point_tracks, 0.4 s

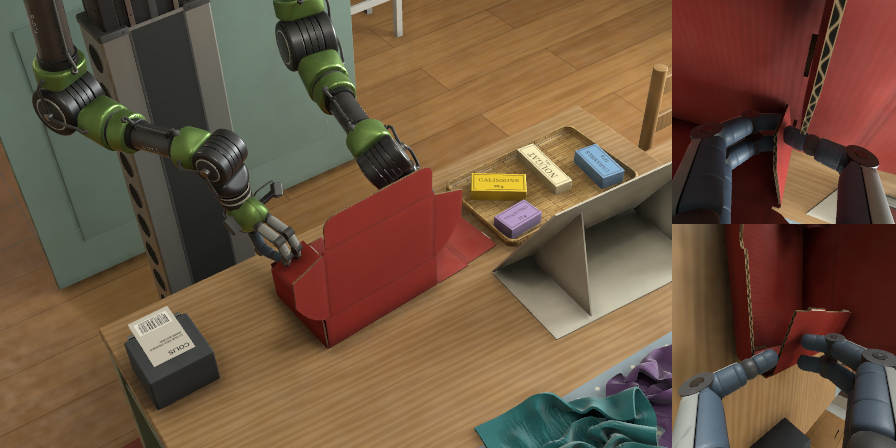R -86 69 1709, 64 76 12, 41 -20 -89, 20, tips 0 -14 129, 12 25 135, -12 20 133. L 141 69 1775, 1 88 47, 79 -29 53, 0, tips 0 6 127, 12 -9 130, -12 -6 129. Base. Camera 1293, -7 -73 -68
0: (244.5, 210.7, 1.694)
1: (283.5, 263.1, 1.727)
2: (291.6, 259.4, 1.691)
3: (0.000, -0.014, 0.129)
4: (0.012, 0.025, 0.135)
5: (-0.012, 0.020, 0.133)
10: (412.0, 203.0, 1.718)
11: (414.1, 258.1, 1.780)
12: (406.1, 261.4, 1.770)
13: (0.000, 0.006, 0.127)
14: (0.012, -0.009, 0.130)
15: (-0.012, -0.006, 0.129)
base: (0.000, 0.000, 0.000)

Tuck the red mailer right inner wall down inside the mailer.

0: (246.4, 214.0, 1.698)
1: (281.6, 268.0, 1.746)
2: (297.2, 260.9, 1.677)
3: (0.000, -0.048, 0.129)
4: (0.012, 0.041, 0.131)
5: (-0.012, 0.033, 0.131)
10: (411.2, 205.9, 1.724)
11: (412.7, 260.5, 1.787)
12: (404.7, 263.8, 1.777)
13: (0.000, -0.010, 0.116)
14: (0.012, 0.010, 0.115)
15: (-0.012, 0.007, 0.123)
